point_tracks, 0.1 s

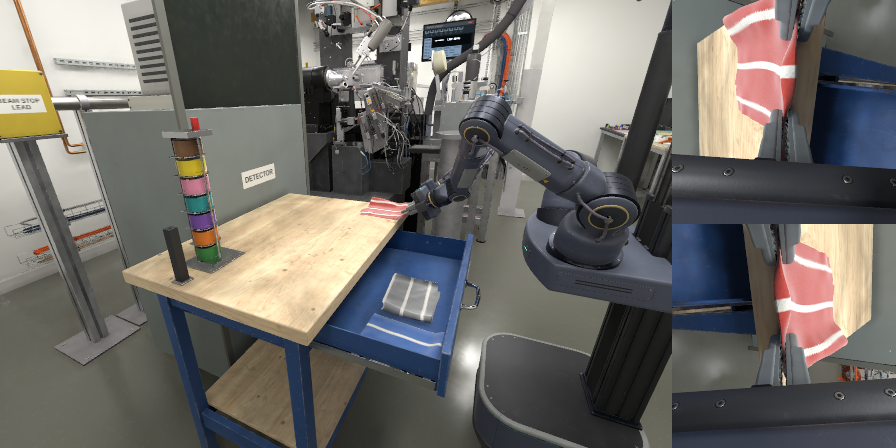R 305 -72 1244, -80 49 34, -54 -84 -6, 3. L 264 -44 1171, -59 32 74, 54 84 6, 4. Base. Camera 1247, -3 -93 -37
0: (438.0, 189.3, 1.203)
1: (412.3, 207.6, 1.245)
2: (409.2, 202.7, 1.243)
10: (430.6, 199.5, 1.082)
11: (406.4, 214.1, 1.172)
12: (403.1, 208.8, 1.170)
base: (0.000, 0.000, 0.000)

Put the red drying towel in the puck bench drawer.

0: (436.7, 181.5, 1.191)
1: (413.1, 202.9, 1.232)
2: (409.4, 198.4, 1.232)
10: (429.5, 191.2, 1.069)
11: (407.4, 209.4, 1.159)
12: (403.7, 204.7, 1.159)
